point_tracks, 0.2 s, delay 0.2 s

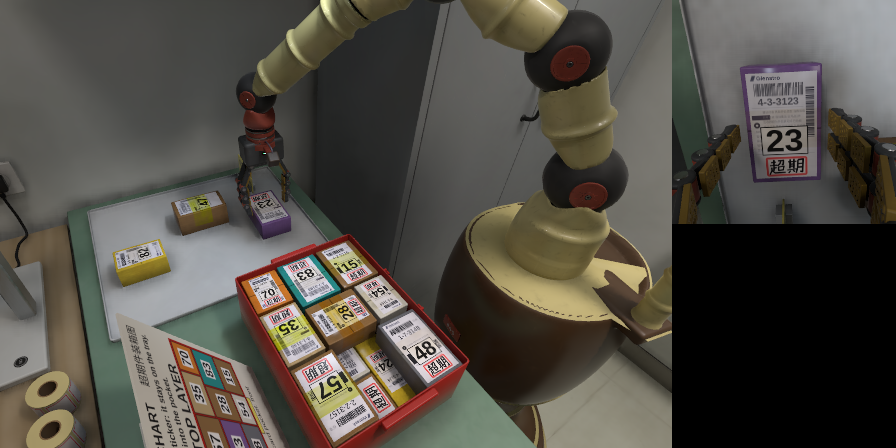R -175 -59 987, -4 76 65, -87 29 -39, 88. Base. Camera 672, 5 -76 -65
0: (261.6, 158.3, 0.909)
1: (285.1, 194.1, 1.008)
2: (244.6, 205.4, 0.966)
base: (0.000, 0.000, 0.000)

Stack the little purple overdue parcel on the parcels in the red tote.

0: (262.2, 161.3, 0.914)
1: (282.2, 197.6, 1.010)
2: (248.2, 207.0, 0.974)
